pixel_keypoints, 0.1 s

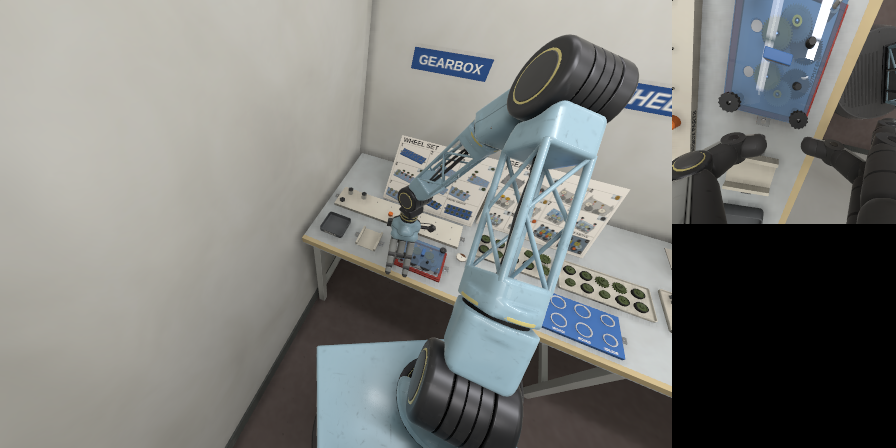R 247 92 1051, -1 65 76, -23 74 -64, 40, tips 0 -33 157, 30 120 161, 0 31 160, -30 124 157. Base. Camera 931, 0 -63 -78

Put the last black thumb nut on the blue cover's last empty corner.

R556489530552509531550529524t500500500i500505495r500500500 B500500500
